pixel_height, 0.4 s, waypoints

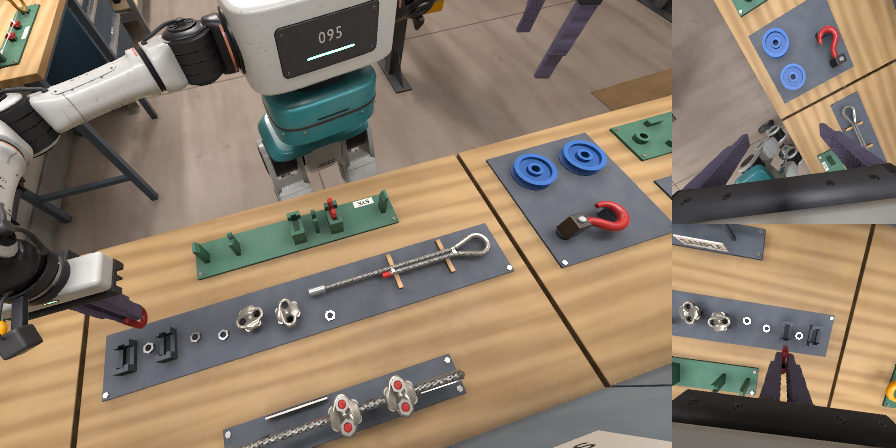R -377 509 117, -1 100 -1, -96 -2 -29, 9. L 345 347 551, 0 100 0, -6 0 -100, 128. Base. Camera 646, -4 87 48, 100 5 0

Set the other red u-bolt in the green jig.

R207257138501500499491 L534045300 B500500500
